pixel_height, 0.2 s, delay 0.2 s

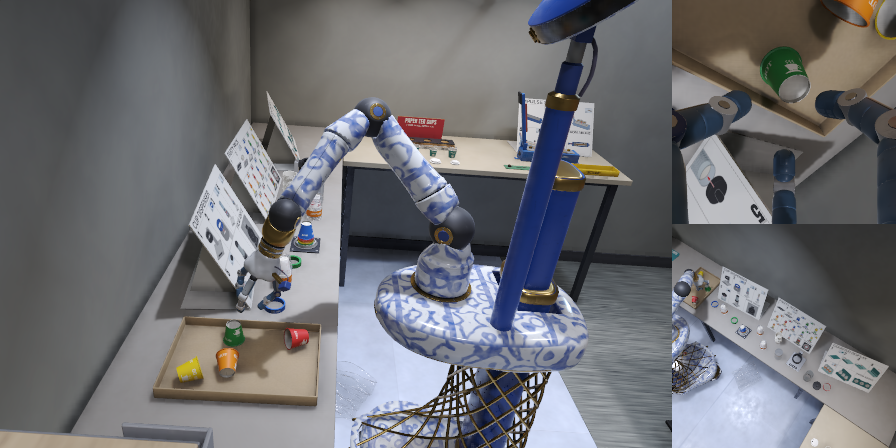R -167 758 1007, -34 94 -7, -92 -35 -18, 52, tips 0 -35 147, 29 17 147, -29 17 147. Base. Camera 877, 3 46 88, 100 -7 0

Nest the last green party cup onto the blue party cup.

R239316075500500500501t500500500i500500500m500500500 B500500500
